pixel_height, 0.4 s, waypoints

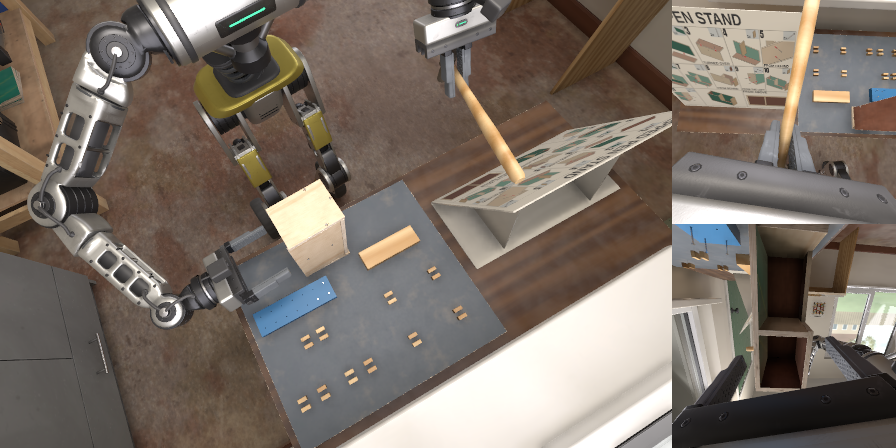R -165 643 181, 85 3 53, -52 27 81, 107. L 179 488 427, 22 88 -41, -94 9 -32, 13. Base. Camera 806, -6 94 34, 100 6 0

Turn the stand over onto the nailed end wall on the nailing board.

R274252153529503514500 L455086318500500500487 B500500500
